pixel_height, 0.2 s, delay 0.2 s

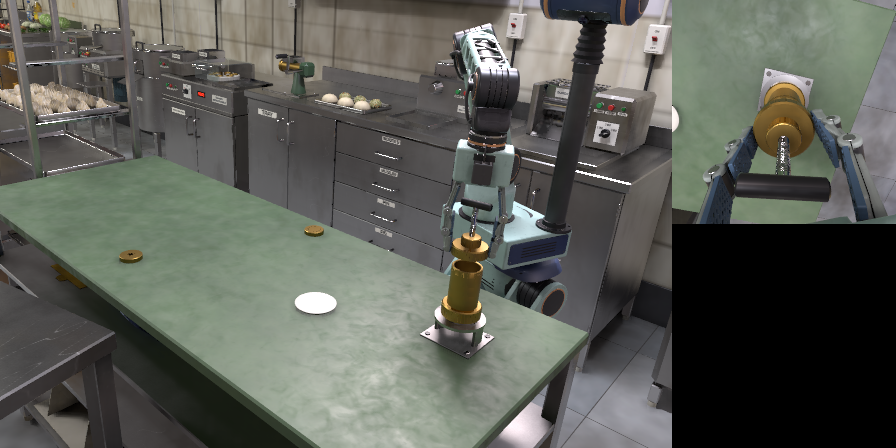R 266 438 974, -1 100 1, 97 1 -25, 67. Base. Camera 644, 2 39 92, 100 -4 0

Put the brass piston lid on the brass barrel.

R469248192500500500488 B500500500
